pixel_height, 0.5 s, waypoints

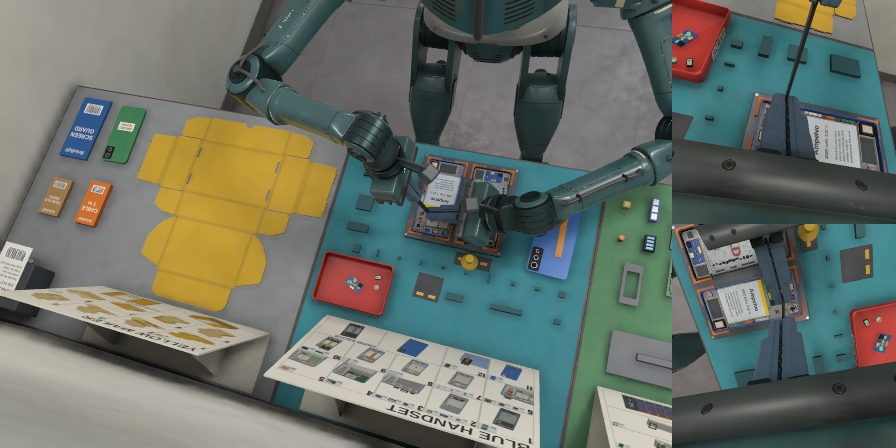R -67 1009 422, 25 96 -8, -29 -1 -96, 1. L -34 1097 413, -83 50 25, 28 0 96, 1. Base. Camera 1178, -19 92 34, 98 20 0

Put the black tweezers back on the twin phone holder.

R412193168501500500521 L433213081500500500499 B500500500
